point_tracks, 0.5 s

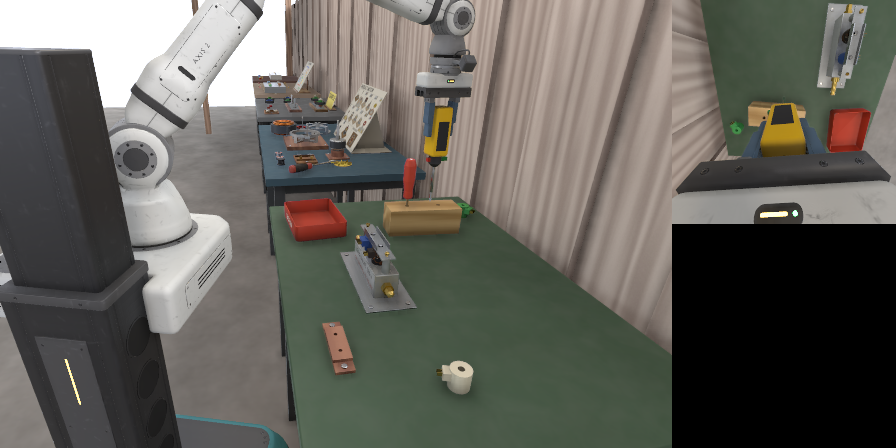R 229 -209 912, -2 91 40, -95 11 -30, 42. Base. Camera 1310, 2 -91 -41
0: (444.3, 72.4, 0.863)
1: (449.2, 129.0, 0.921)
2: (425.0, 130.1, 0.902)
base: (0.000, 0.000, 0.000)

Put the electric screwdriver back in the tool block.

0: (453.4, 83.8, 0.956)
1: (456.5, 134.9, 1.009)
2: (436.4, 135.0, 1.002)
